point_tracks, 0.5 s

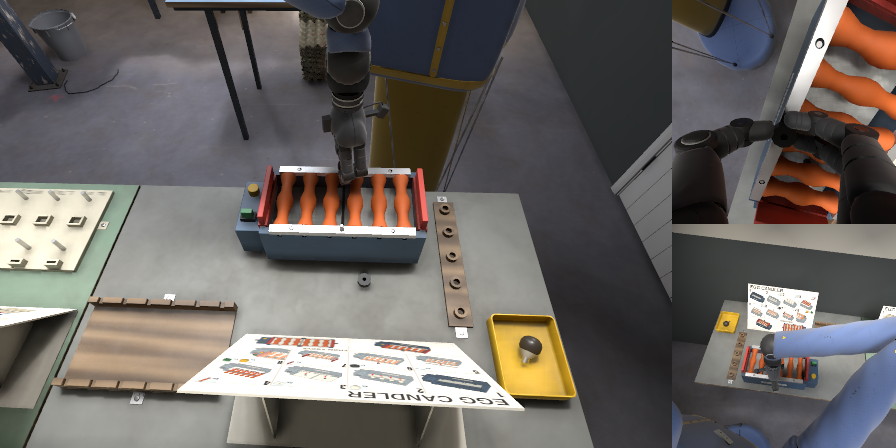R 24 -128 834, 1 56 83, 25 80 -55, 15, tips 0 -22 158, 15 9 159, -15 21 161. Base. Camera 1570, -2 -56 -83
0: (346.1, 125.9, 0.735)
1: (343.4, 161.6, 0.844)
2: (347.4, 172.6, 0.824)
3: (0.000, -0.022, 0.158)
4: (0.015, 0.009, 0.159)
5: (-0.015, 0.021, 0.161)
base: (0.000, 0.000, 0.000)

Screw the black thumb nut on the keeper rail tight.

0: (344.0, 126.5, 0.732)
1: (340.4, 157.9, 0.849)
2: (347.1, 177.4, 0.815)
3: (0.000, -0.034, 0.159)
4: (0.015, 0.032, 0.159)
5: (-0.015, 0.033, 0.160)
